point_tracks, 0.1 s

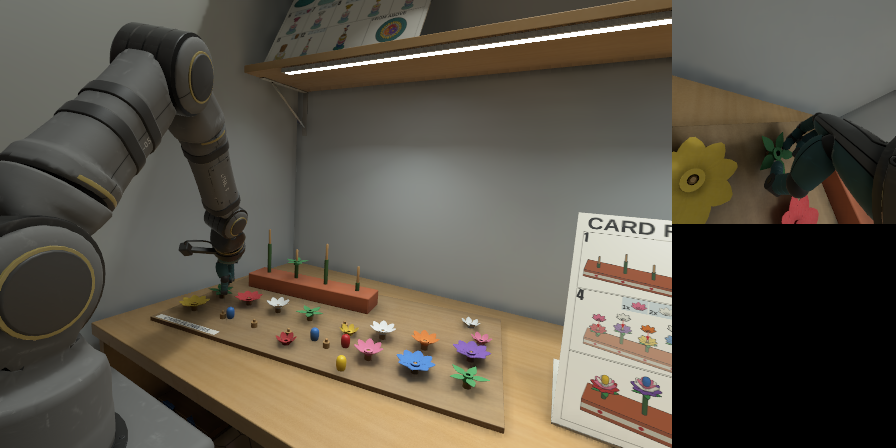R -252 155 792, -5 99 16, -19 -17 97, 12, tips 14 21 91, 15 54 92, 6 37 59. Base. Camera 314, 5 -99 -16
0: (224.7, 239.6, 0.773)
1: (224.0, 293.5, 0.777)
2: (225.5, 288.6, 0.807)
3: (0.014, 0.021, 0.091)
4: (0.015, 0.054, 0.092)
5: (0.006, 0.037, 0.059)
base: (0.000, 0.000, 0.000)

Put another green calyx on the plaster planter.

0: (224.4, 236.4, 0.771)
1: (223.8, 290.2, 0.776)
2: (225.2, 285.8, 0.804)
3: (0.014, 0.023, 0.090)
4: (0.015, 0.051, 0.091)
5: (0.006, 0.037, 0.058)
